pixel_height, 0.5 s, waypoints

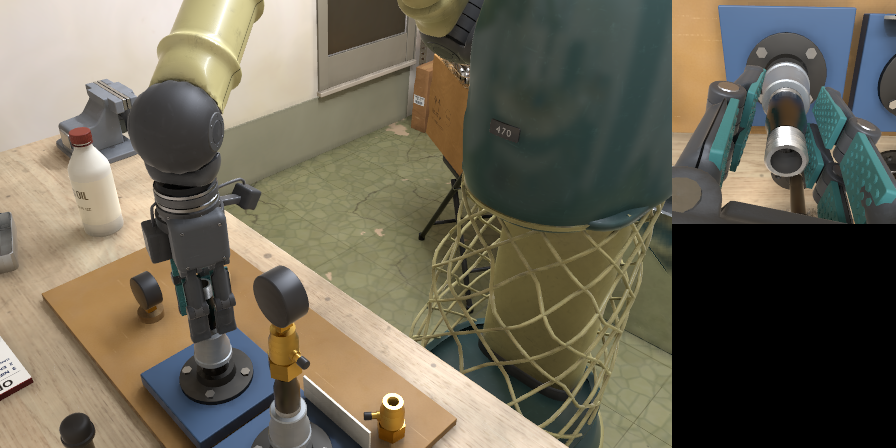R -152 475 523, 0 100 1, 46 1 -89, 39. Base. Camera 620, 0 56 83, 100 0 0

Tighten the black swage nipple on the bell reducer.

R206308146500367498500 B500500500
